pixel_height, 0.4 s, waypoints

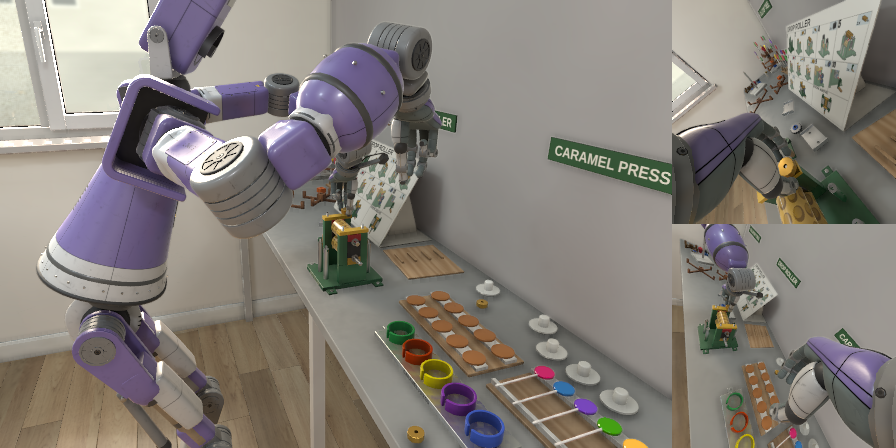R 126 198 788, 1 100 0, 49 0 87, 37, tips 15 21 124, 23 73 125, 6 73 125, -10 40 66. L 31 418 1246, 0 100 0, 26 0 -97, 32, tips 15 -23 124, 24 -70 125, 6 -70 125, -10 -40 66. Base. Camera 592, 0 35 94, 100 -1 0

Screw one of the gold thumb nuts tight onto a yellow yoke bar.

R408171394500500500501t500500500i500499500m500501500r500500500 L345207175500521500473t502470490i498515496m499515495r500500497
